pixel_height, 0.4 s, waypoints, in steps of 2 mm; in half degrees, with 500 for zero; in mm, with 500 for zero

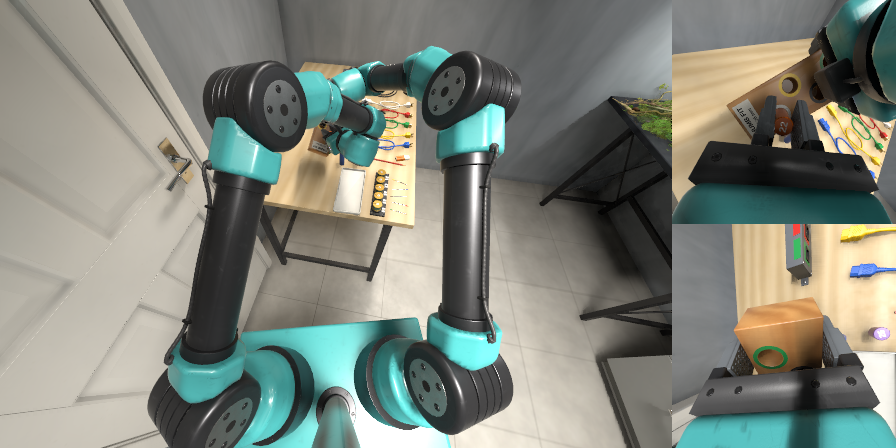R -16 467 803, -24 69 69, 92 39 -7, 75. L -23 484 684, -50 28 82, 81 -19 55, 21. Camera 1488, 0 84 55, 100 0 0

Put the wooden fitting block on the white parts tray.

R331107511499500501490 L327133497500500500479
